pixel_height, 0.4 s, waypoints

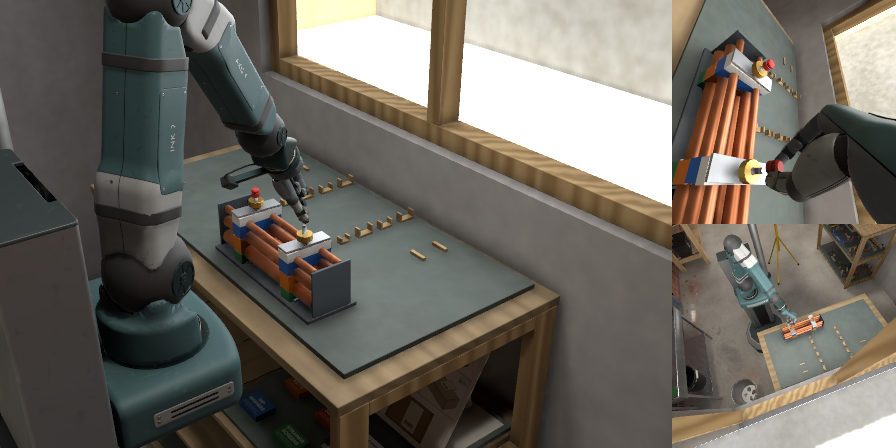R -62 666 1281, 35 94 0, -1 0 100, 2, tips 15 36 124, 16 60 125, 7 44 63. Base. Camera 853, 0 47 88, 100 1 0

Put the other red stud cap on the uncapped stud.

R303213184500500500498t500509498i501492497m500500500 B500500500
